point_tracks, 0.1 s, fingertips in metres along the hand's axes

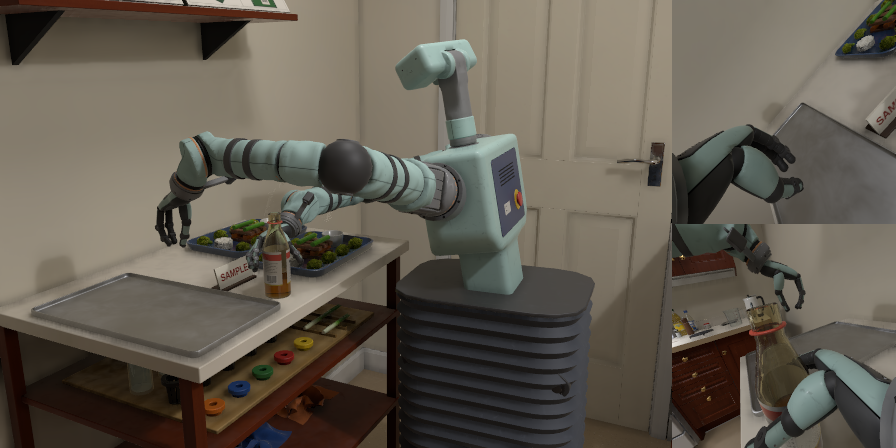R -128 83 1420, 27 71 -65, -95 10 -29, 81, tips 13 -13 102, 20 83 105, 6 86 105. L -316 32 1315, 2 97 25, 85 11 -52, 18, tips 13 -24 105, 21 -54 106, 5 -54 106. Base. Camera 508, -2 -97 -25
0: (263.8, 222.2, 1.498)
1: (297.9, 259.1, 1.435)
2: (251.9, 264.5, 1.405)
3 thumb: (0.013, -0.013, 0.102)
4 index: (0.020, 0.083, 0.105)
5 middle: (0.006, 0.086, 0.105)
10: (170.5, 179.7, 1.286)
11: (182.5, 240.5, 1.306)
12: (168.8, 238.1, 1.325)
13 thumb: (0.013, -0.024, 0.105)
14 index: (0.021, -0.054, 0.106)
15 middle: (0.005, -0.054, 0.106)
base: (0.000, 0.000, 0.000)

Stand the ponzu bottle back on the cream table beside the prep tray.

0: (263.9, 222.2, 1.498)
1: (297.9, 259.1, 1.435)
2: (252.0, 264.5, 1.405)
3 thumb: (0.013, -0.008, 0.104)
4 index: (0.020, 0.086, 0.105)
10: (170.6, 179.5, 1.286)
11: (182.6, 240.4, 1.306)
12: (168.9, 238.0, 1.325)
13 thumb: (0.013, -0.025, 0.105)
